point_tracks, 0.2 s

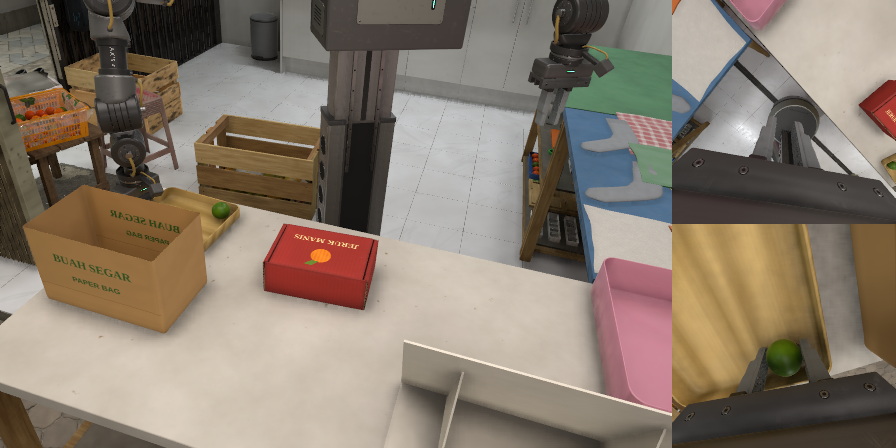R -464 2 1250, -5 82 57, -43 49 -75, 43. L 439 -220 1081, -6 82 57, -96 11 -26, 22. Base. Camera 1533, 6 -82 -57
0: (133.6, 180.6, 1.182)
1: (151.1, 217.6, 1.274)
2: (132.5, 230.5, 1.227)
10: (564.2, 59.6, 1.013)
11: (537.6, 117.9, 1.076)
12: (555.0, 116.7, 1.086)
base: (0.000, 0.000, 0.000)

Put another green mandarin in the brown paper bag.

0: (134.1, 179.7, 1.182)
1: (150.8, 217.3, 1.272)
2: (133.5, 229.2, 1.228)
10: (564.3, 59.7, 1.013)
11: (537.6, 118.0, 1.075)
12: (555.1, 116.8, 1.086)
